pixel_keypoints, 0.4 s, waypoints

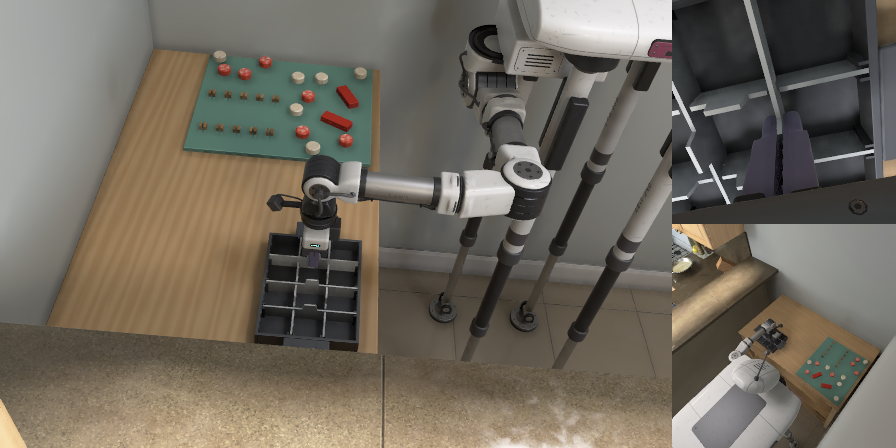R -44 71 1426, -8 68 73, 5 -73 68, 2. Base. Camera 1140, 8 -67 -74

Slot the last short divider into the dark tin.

R481494504477560506477550503
